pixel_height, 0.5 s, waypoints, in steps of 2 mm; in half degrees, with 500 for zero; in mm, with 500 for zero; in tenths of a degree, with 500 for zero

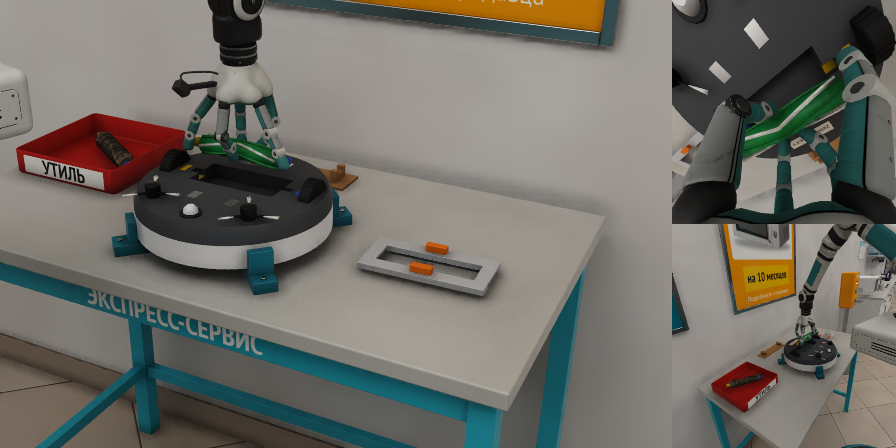R -148 571 1447, 1 100 1, 48 -2 88, 37, tips 0 -27 146, 89 -29 145, 15 21 146, -15 21 146, -100 -33 140. Base. Camera 1561, 1 44 90, 100 -1 0

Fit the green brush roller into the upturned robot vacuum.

R241154489498496501486t500511495i500500500m497492498r503491496l500500500 B500500500
